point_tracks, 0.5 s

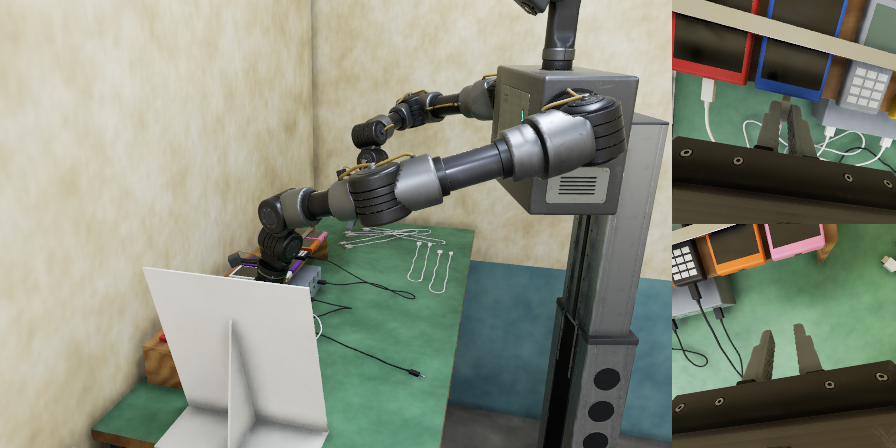R 48 -3 1718, -29 87 39, 28 -31 91, 24. L -179 217 1265, -29 87 39, 28 -32 91, 11. Base. Camera 732, 0 -94 -33
0: (362.7, 187.1, 1.671)
1: (348.7, 224.4, 1.698)
2: (352.4, 220.0, 1.738)
10: (269.2, 274.6, 1.218)
11: (258.9, 315.6, 1.279)
12: (253.4, 322.0, 1.251)
base: (0.000, 0.000, 0.000)

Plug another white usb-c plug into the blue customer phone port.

0: (362.5, 187.2, 1.671)
1: (348.6, 224.4, 1.698)
2: (352.3, 220.0, 1.738)
10: (263.6, 274.3, 1.221)
11: (252.5, 316.3, 1.278)
12: (248.9, 320.5, 1.260)
